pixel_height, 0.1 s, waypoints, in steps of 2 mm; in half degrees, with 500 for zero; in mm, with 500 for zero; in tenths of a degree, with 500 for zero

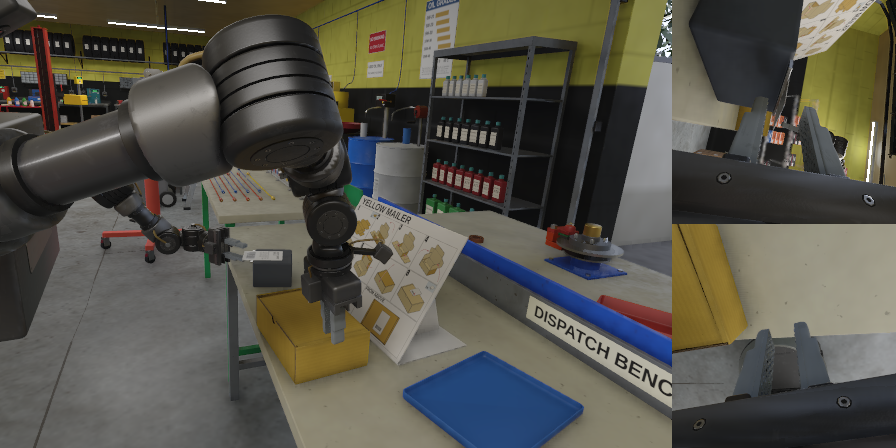R 13 365 639, 8 98 16, 46 10 -88, 20. L -257 449 1218, 85 0 -53, 0 -100 0, 30. Base. Camera 1327, 1 28 96, 100 -5 0

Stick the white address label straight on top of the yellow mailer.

R333329481501501499500 L244252439500500500500 B501500500
